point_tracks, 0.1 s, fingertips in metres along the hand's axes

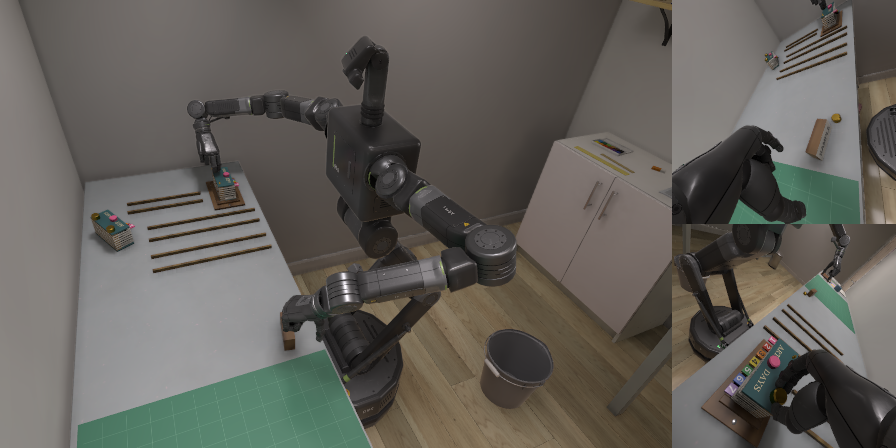R -478 -223 1716, -7 79 61, 45 57 -69, 19, tips 15 29 124, 24 63 125, 7 63 125, -10 41 57, -21 41 52. L -81 254 1054, -6 80 60, 89 32 -33, 52, tips 15 -1 124, 15 -93 125, 6 -44 74, -9 -40 66, -21 -39 60. Base. Camera 1811, 6 -79 -61
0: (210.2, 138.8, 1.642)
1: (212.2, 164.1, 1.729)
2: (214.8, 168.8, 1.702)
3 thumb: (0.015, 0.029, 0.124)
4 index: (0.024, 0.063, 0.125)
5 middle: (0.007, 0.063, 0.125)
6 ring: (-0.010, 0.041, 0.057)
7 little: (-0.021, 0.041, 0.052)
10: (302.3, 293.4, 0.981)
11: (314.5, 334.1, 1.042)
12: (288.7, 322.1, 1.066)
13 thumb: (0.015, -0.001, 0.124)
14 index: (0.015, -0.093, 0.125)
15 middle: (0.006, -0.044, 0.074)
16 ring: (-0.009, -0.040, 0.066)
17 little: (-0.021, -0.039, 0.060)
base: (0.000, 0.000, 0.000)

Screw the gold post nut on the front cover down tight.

0: (210.5, 138.6, 1.645)
1: (214.4, 164.9, 1.727)
2: (213.2, 167.9, 1.708)
3 thumb: (0.016, 0.040, 0.121)
4 index: (0.023, 0.058, 0.123)
5 middle: (0.007, 0.057, 0.123)
6 ring: (-0.010, 0.041, 0.056)
10: (302.6, 293.2, 0.982)
11: (314.8, 333.9, 1.042)
12: (289.0, 322.0, 1.066)
13 thumb: (0.015, 0.000, 0.124)
